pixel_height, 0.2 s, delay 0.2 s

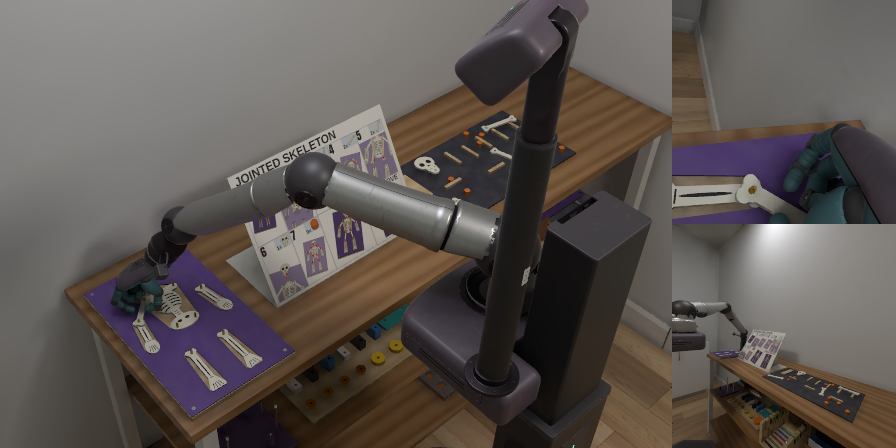R -404 1345 1234, 5 99 -13, -100 5 1, 9, tips 18 29 107, 18 64 108, 6 43 74, -10 40 64, -21 39 58. Base. Camera 1364, 0 66 75, 100 0 0

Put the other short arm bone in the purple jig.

R150297079500507500500t500500500i500500500m500500500r500500501l500500501 B500500500
